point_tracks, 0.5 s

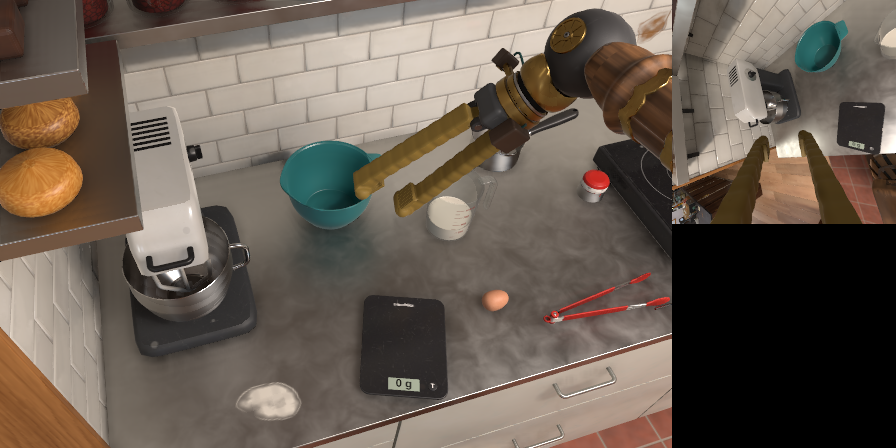R 73 -47 850, -65 44 62, 76 30 58, 59. Camera 1098, 1 -62 -79
0: (449.7, 147.3, 0.776)
1: (365.7, 181.2, 0.827)
2: (404.7, 199.6, 0.873)

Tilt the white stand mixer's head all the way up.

0: (391.3, 206.7, 0.852)
1: (311.6, 215.7, 0.886)
2: (326.7, 231.2, 0.920)
